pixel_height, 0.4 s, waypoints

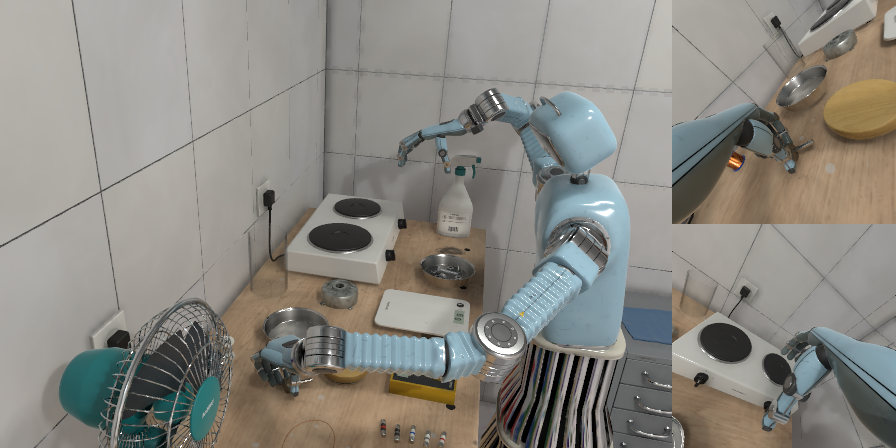R 263 494 1530, 0 100 0, -91 0 42, 108, tips 16 23 126, 25 155 127, 7 155 127, -11 156 122, -28 156 103. L -74 753 909, 0 100 -1, 54 0 -84, 27, tips 16 -65 128, 25 -108 127, 6 -109 127, -12 -104 122, -28 -107 106. Camera 777, 1 41 91, 100 -3 0

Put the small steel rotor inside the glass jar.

R424164284 L288377031500500500483t501487497i499510498m500506499r500503500l500504500
